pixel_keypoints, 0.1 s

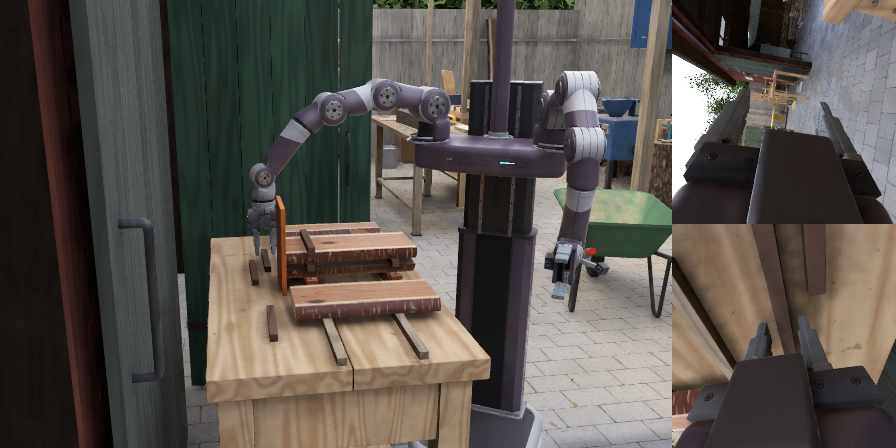R -209 77 1980, 1 96 27, -99 5 -16, 36. L 523 125 1568, -41 30 -86, 2 95 31, 80. Base. Camera 630, 0 -96 -26

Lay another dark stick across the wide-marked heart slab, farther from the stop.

R427487503438545502419546502 B500500500
